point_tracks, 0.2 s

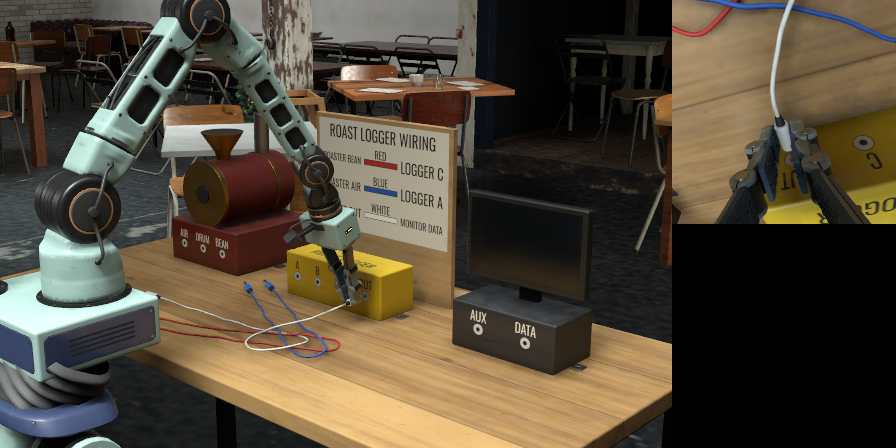R 27 133 1954, 25 85 47, -72 -16 68, 13. Base. Camera 680, -1 -97 -25
0: (333.6, 239.4, 1.897)
1: (355.2, 293.1, 1.942)
2: (343.0, 289.6, 1.965)
base: (0.000, 0.000, 0.000)

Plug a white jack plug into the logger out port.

0: (337.9, 237.0, 1.905)
1: (356.7, 290.1, 1.954)
2: (349.2, 287.9, 1.967)
